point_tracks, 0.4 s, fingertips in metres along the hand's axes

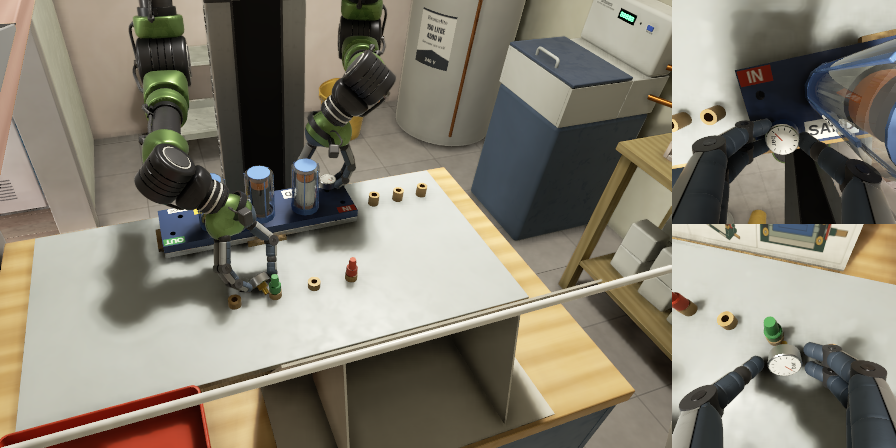R -140 92 923, 37 90 21, -72 43 -54, 43, tips 0 -31 146, 12 30 146, -12 30 146. L -19 -95 1086, -4 76 65, -100 1 -6, 26, tips 0 22 144, 12 -21 146, -12 -21 146. Base. Camera 722, 5 -75 -66
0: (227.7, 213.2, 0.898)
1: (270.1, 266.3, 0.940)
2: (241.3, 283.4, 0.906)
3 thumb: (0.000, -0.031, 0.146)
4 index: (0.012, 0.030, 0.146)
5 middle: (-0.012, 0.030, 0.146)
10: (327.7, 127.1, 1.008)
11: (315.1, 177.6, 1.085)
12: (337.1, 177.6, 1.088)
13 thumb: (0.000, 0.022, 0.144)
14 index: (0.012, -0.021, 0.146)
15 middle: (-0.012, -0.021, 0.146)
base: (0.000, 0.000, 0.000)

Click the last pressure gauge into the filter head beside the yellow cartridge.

0: (227.7, 213.2, 0.898)
1: (270.2, 266.2, 0.941)
2: (241.1, 283.5, 0.906)
4 index: (0.012, 0.030, 0.147)
5 middle: (-0.012, 0.030, 0.147)
10: (327.6, 131.8, 1.016)
11: (318.6, 181.6, 1.093)
12: (333.5, 181.6, 1.095)
13 thumb: (0.000, -0.006, 0.131)
14 index: (0.012, 0.004, 0.136)
15 middle: (-0.012, 0.004, 0.135)
